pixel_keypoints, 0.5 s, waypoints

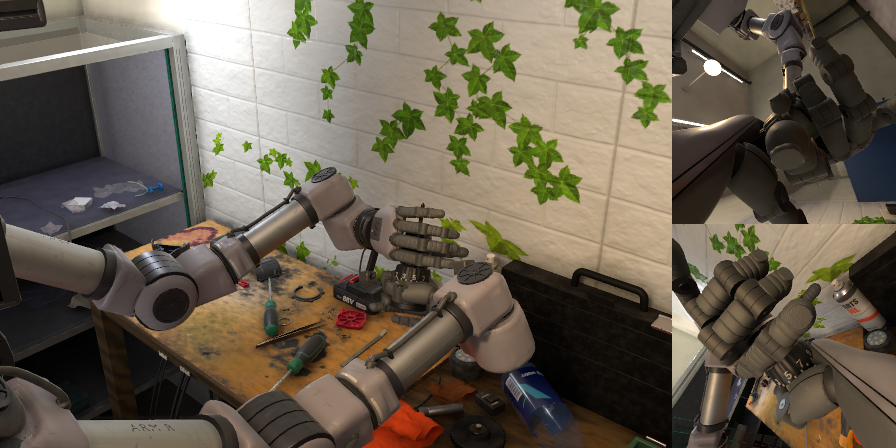R 57 98 1051, -93 -6 35, 36 -13 92, 0, tips 29 59 104, 26 108 122, 5 32 95, -11 54 122, -40 102 103. L 165 42 1012, 93 14 -33, 33 -1 94, 86, tips 15 13 123, 25 -98 125, 5 -78 123, -13 -74 120, -40 -102 103. Base. Camera 1462, -3 -90 -43

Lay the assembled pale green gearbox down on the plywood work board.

R619608499535599500540595500t499507495i500500500m500496493r500500500l500499501 L516521508603537512587542504t500500500i500500500m500479502r498475502l500500500
